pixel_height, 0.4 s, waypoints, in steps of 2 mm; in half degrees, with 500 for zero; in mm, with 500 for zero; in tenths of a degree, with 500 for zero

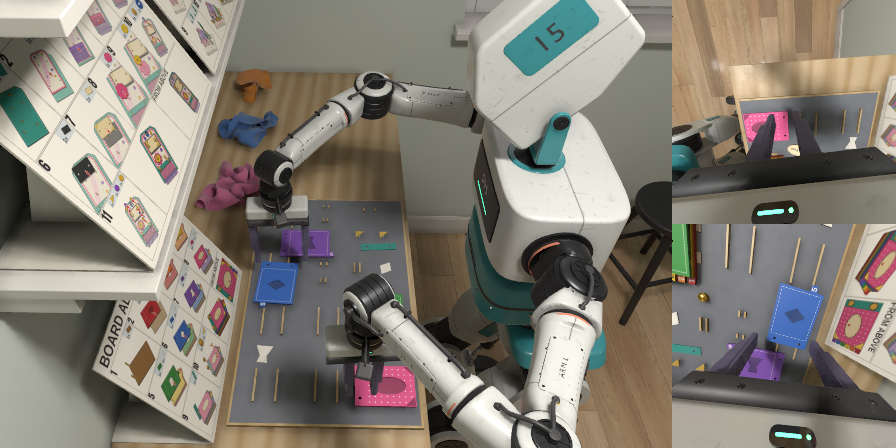R -118 994 885, 0 100 0, -100 0 -5, 96. L 52 941 522, 0 100 0, -100 0 -7, 33. Base. Camera 1863, 0 71 70, 100 -1 0

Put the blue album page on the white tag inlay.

R277253434501513501500 L360386461500501499500 B500500500
